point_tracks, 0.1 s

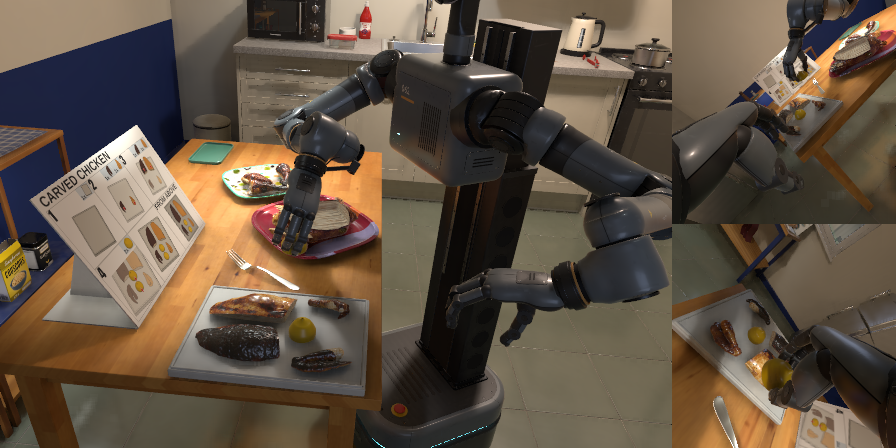R -86 31 1005, -36 83 43, -2 46 -89, 41, tips 16 18 123, 26 77 125, 6 73 124, -15 69 121. L 223 151 770, -33 77 55, 87 47 -14, 68, tips 17 -4 124, 27 -89 125, 6 -89 124, -16 -89 121. Base. Camera 1411, 5 -88 -48
0: (312.6, 187.1, 0.953)
1: (293.6, 231.5, 1.032)
2: (290.6, 246.2, 0.978)
3: (0.016, 0.018, 0.123)
4: (0.026, 0.077, 0.125)
5: (0.006, 0.073, 0.124)
6: (-0.015, 0.069, 0.121)
10: (522.3, 265.1, 0.704)
11: (507.3, 336.3, 0.764)
12: (454.7, 307.8, 0.776)
13: (0.017, -0.004, 0.124)
14: (0.027, -0.089, 0.125)
15: (0.006, -0.089, 0.124)
16: (-0.016, -0.089, 0.121)
base: (0.000, 0.000, 0.000)

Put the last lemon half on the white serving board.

0: (328.6, 200.5, 0.923)
1: (306.9, 247.9, 0.992)
2: (306.5, 260.0, 0.951)
3: (0.018, 0.029, 0.122)
4: (0.025, 0.068, 0.124)
6: (-0.015, 0.070, 0.121)
10: (522.3, 265.0, 0.704)
11: (507.3, 336.1, 0.764)
12: (454.6, 307.5, 0.776)
13: (0.017, -0.004, 0.123)
16: (-0.016, -0.090, 0.121)
